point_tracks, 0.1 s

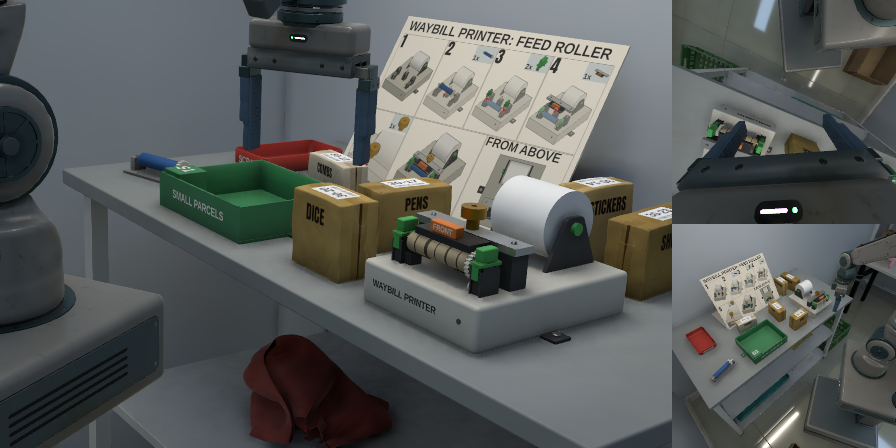R -30 -79 1026, -5 96 28, -91 -15 38, 110. Base. Camera 399, 5 -96 -28
0: (309.1, 20.9, 0.992)
1: (364.8, 151.8, 1.001)
2: (246.9, 135.6, 1.050)
base: (0.000, 0.000, 0.000)

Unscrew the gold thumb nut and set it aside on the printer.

0: (309.4, 20.9, 0.992)
1: (365.1, 151.9, 1.000)
2: (247.2, 135.6, 1.050)
base: (0.046, -0.002, -0.106)
